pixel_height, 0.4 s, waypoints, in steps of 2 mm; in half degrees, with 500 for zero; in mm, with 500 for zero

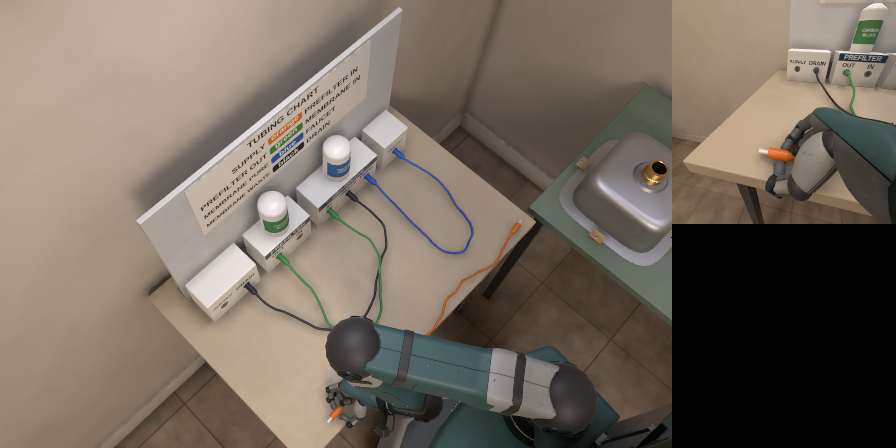R 10 1509 224, -50 78 -38, -61 0 79, 9, tips 17 26 106, 19 58 108, 7 43 73. Camera 2287, 1 91 42, 100 -1 0

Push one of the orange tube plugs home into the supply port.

R334411389500500500491t502516495i502488493m500500497
